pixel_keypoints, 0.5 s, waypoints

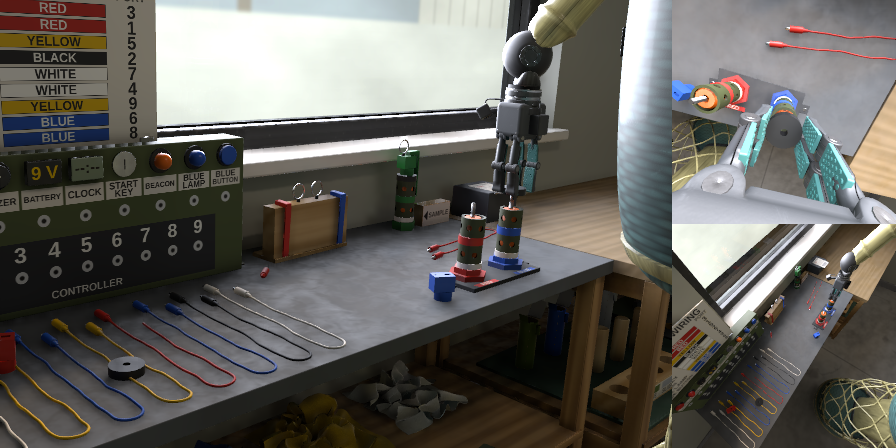R 332 -77 1403, -5 97 24, 73 -13 67, 42. Base. Camera 423, 5 -97 -24

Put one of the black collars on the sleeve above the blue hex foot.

R682347502667446504683441500 B500500500
